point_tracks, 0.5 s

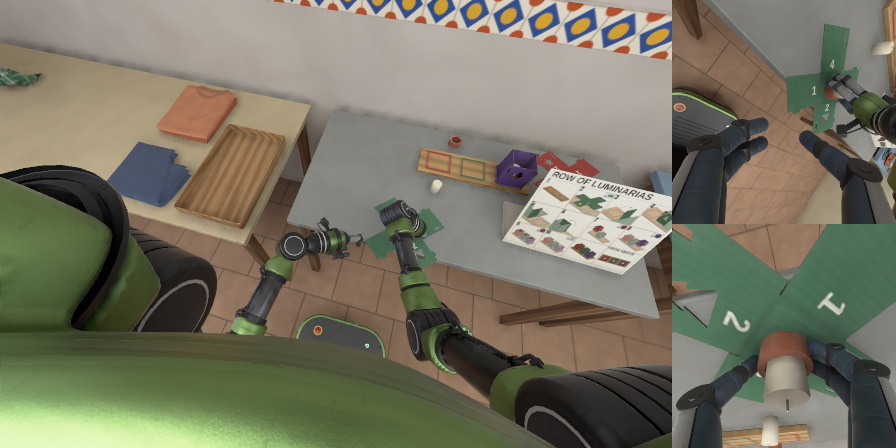R 277 27 972, 13 14 98, -92 -34 17, 49, tips 0 -33 145, 12 33 146, -12 33 146. L 51 78 820, 50 22 84, 80 -48 -35, 33, tips 0 25 145, 12 -25 146, -12 -24 147. Base. Camera 908, 0 -45 -90
0: (411.8, 226.2, 0.855)
1: (415.3, 233.2, 0.966)
2: (398.1, 227.0, 0.978)
3: (0.000, -0.033, 0.145)
4: (0.012, 0.033, 0.146)
5: (-0.012, 0.033, 0.146)
10: (331.7, 240.8, 0.720)
11: (357.4, 243.1, 0.811)
12: (344.0, 250.4, 0.829)
13: (0.000, 0.025, 0.145)
14: (0.012, -0.025, 0.146)
15: (-0.012, -0.024, 0.147)
base: (0.000, 0.000, 0.000)

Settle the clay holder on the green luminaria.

0: (410.4, 224.8, 0.851)
1: (412.2, 231.3, 0.964)
2: (398.7, 226.5, 0.974)
3: (0.000, -0.026, 0.143)
4: (0.012, 0.027, 0.145)
5: (-0.012, 0.027, 0.145)
10: (331.7, 240.7, 0.720)
11: (357.3, 243.0, 0.811)
12: (344.0, 250.3, 0.829)
13: (0.000, 0.025, 0.146)
14: (0.012, -0.025, 0.147)
15: (-0.012, -0.025, 0.147)
